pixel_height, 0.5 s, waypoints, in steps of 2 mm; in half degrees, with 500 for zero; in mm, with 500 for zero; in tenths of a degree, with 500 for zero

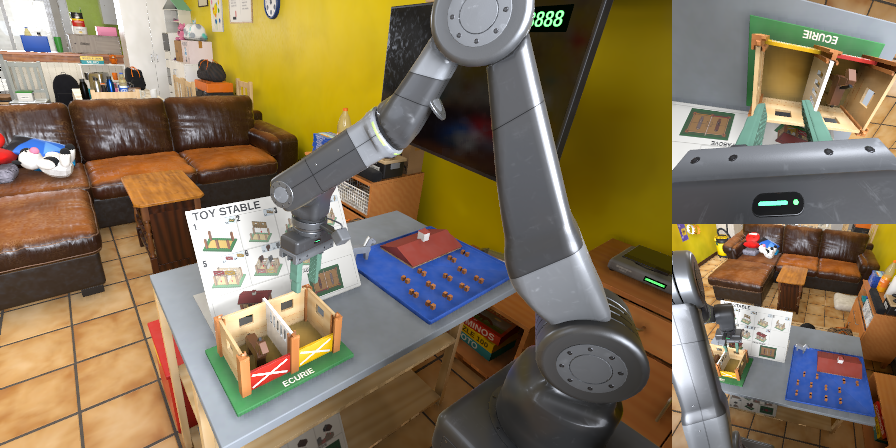R -40 450 637, -4 100 -2, -63 -4 -77, 42. Base. Camera 1383, 3 44 90, 100 -6 0

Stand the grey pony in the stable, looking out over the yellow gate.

R354248463501444509500 B500500500
